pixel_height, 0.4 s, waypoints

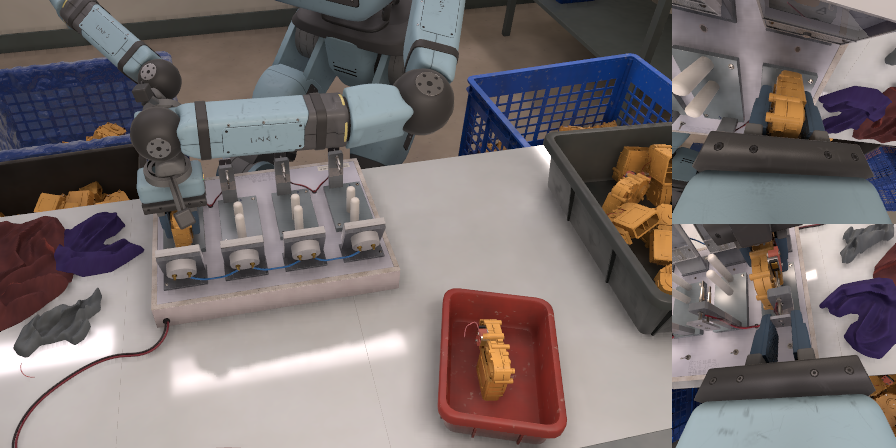R -292 639 837, 18 50 -85, -98 0 -21, 19. L -252 660 717, 1 100 1, -98 2 -21, 31. Camera 753, 0 68 73, 100 0 0

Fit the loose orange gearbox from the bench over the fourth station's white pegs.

R168168114500500500494 L181223091500500500469
